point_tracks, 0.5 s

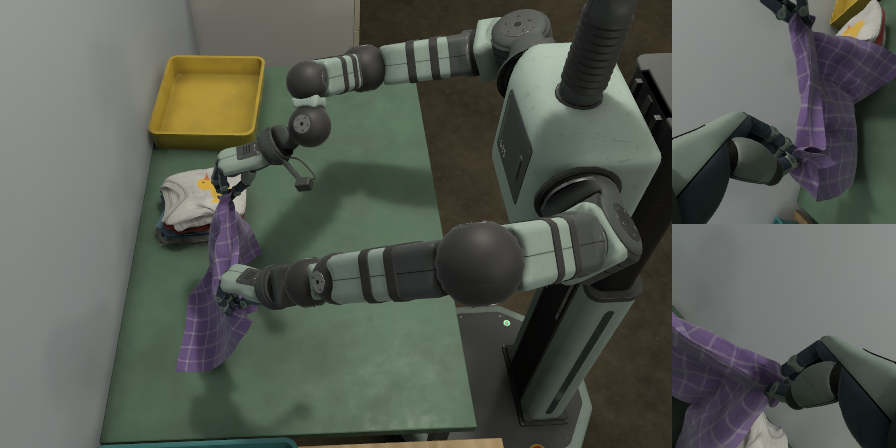R -192 -53 1172, -35 62 70, -92 -11 -37, 0, tips 12 31 105, 18 41 105, 4 41 106, -10 38 102. L -157 128 1074, -27 61 74, 82 55 -16, 0, tips 14 -36 103, 18 -47 105, 4 -44 104, -10 -40 102. Base. Camera 1920, -1 -62 -79
0: (243.3, 145.3, 1.088)
1: (231.3, 193.9, 1.175)
2: (220.2, 192.5, 1.168)
3: (0.012, 0.031, 0.105)
4: (0.018, 0.041, 0.105)
5: (0.004, 0.041, 0.106)
6: (-0.010, 0.038, 0.102)
10: (250.8, 259.7, 0.985)
11: (242.5, 305.9, 1.072)
12: (232.6, 298.8, 1.075)
13: (0.014, -0.036, 0.103)
14: (0.018, -0.047, 0.105)
15: (0.004, -0.044, 0.104)
16: (-0.010, -0.040, 0.102)
base: (0.000, 0.000, 0.000)

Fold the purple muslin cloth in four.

0: (236.4, 137.3, 1.061)
1: (225.6, 185.9, 1.152)
2: (214.1, 183.8, 1.146)
3: (0.017, 0.065, 0.087)
4: (0.015, 0.021, 0.095)
5: (0.004, 0.031, 0.100)
10: (232.5, 255.9, 0.927)
11: (219.9, 304.5, 1.013)
12: (211.0, 295.5, 1.017)
13: (0.017, -0.062, 0.088)
14: (0.016, -0.029, 0.097)
15: (0.004, -0.038, 0.100)
